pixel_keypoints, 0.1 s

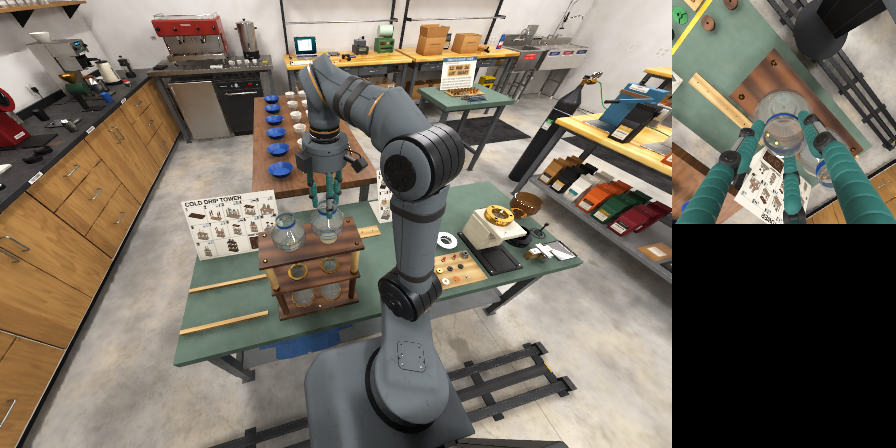R -25 -51 625, -1 68 73, 22 72 -66, 53. Base. Camera 952, 0 -68 -73

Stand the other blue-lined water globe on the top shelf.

R489423518488465511493487521
